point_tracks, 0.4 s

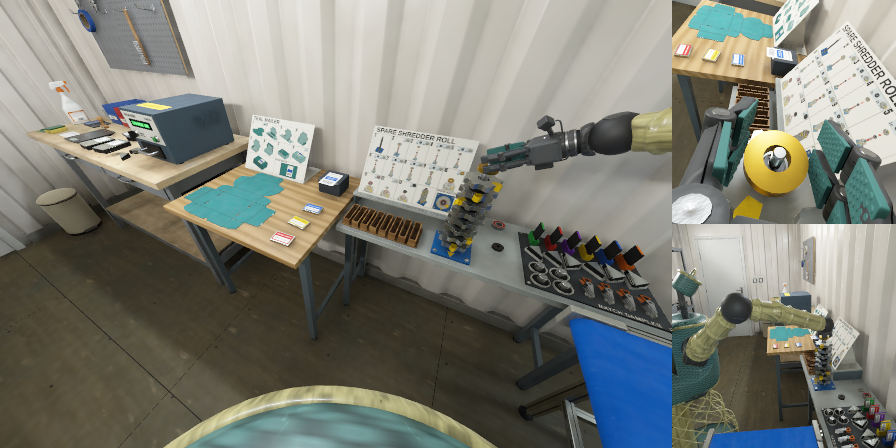R 461 -189 663, -66 3 75, 65 -49 58, 57. Base. Camera 615, 0 -76 -65
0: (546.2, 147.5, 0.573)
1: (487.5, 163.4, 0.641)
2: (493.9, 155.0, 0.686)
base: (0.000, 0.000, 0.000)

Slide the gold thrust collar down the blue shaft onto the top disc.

0: (542.2, 154.1, 0.584)
1: (485.3, 168.4, 0.655)
2: (491.0, 160.9, 0.694)
